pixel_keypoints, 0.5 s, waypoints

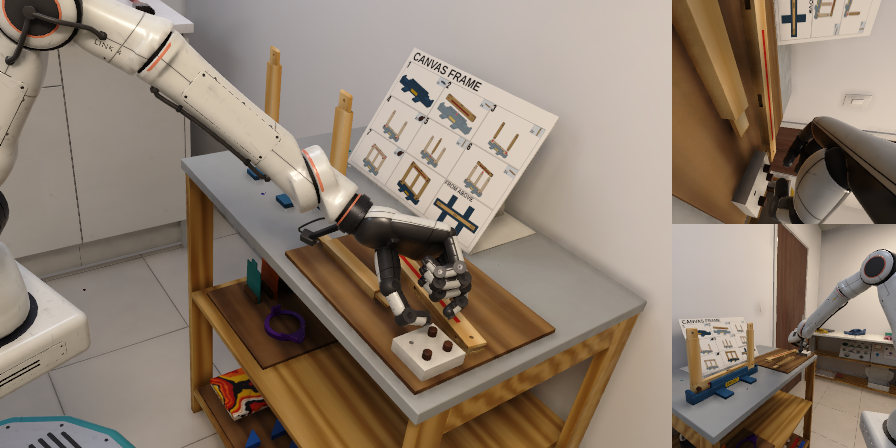R 156 147 949, 33 90 -28, 89 -20 40, 10, tips 24 44 154, 25 89 157, 9 62 105, -14 57 94, -30 55 85. Base. Camera 671, 10 -84 -52

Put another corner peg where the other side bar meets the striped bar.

R572557515593670517607664515t500500500i500500500m500500500r500500500l500500500 B500500500
